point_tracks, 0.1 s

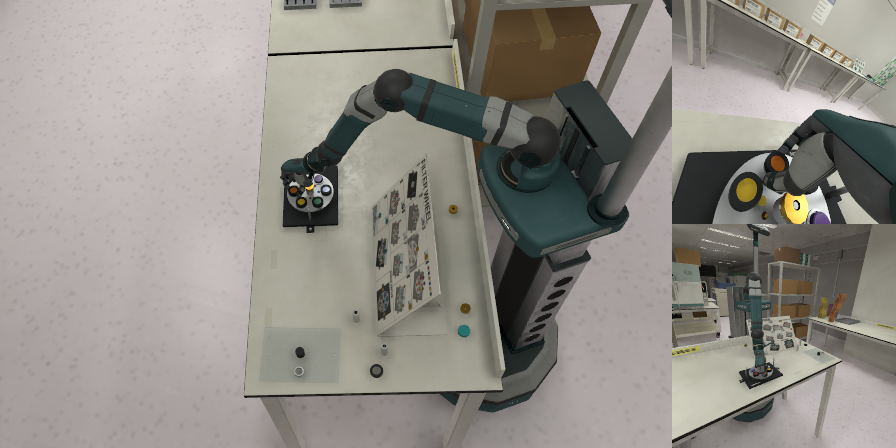R -134 -109 1977, -9 66 74, -80 -49 34, 20, tips 15 19 124, 15 64 125, 7 44 67. Base. Camera 2565, -6 -52 -85
0: (292.8, 159.1, 1.888)
1: (296.4, 190.8, 1.970)
2: (286.4, 184.8, 1.984)
3: (0.015, 0.019, 0.124)
4: (0.015, 0.064, 0.125)
5: (0.007, 0.044, 0.067)
base: (0.000, 0.000, 0.000)

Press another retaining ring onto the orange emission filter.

0: (292.9, 158.6, 1.887)
1: (294.7, 189.3, 1.972)
2: (288.4, 185.5, 1.981)
3: (0.015, 0.029, 0.123)
4: (0.016, 0.057, 0.124)
5: (0.007, 0.044, 0.065)
